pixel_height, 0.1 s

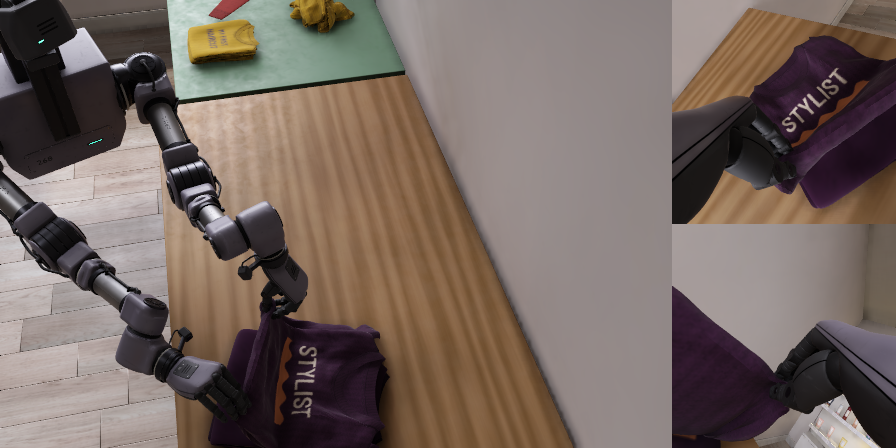R -180 1203 614, 67 62 -40, 56 -78 -27, 3, tips 17 36 125, 21 54 127, 5 54 127, -11 48 122, -28 49 109. L -133 1202 820, -41 91 -1, -89 -40 23, 3, tips 13 -35 125, 21 -52 126, 5 -52 127, -11 -48 122, -28 -48 109. Base. Camera 1370, 0 75 66, 100 0 0

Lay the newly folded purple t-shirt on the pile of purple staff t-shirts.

R237408151502496503497t501524491i499482493m500491495r500500500l500501500 L268314151501499494497t505474490i499513494m500510495r500501499l500500500 B500500500
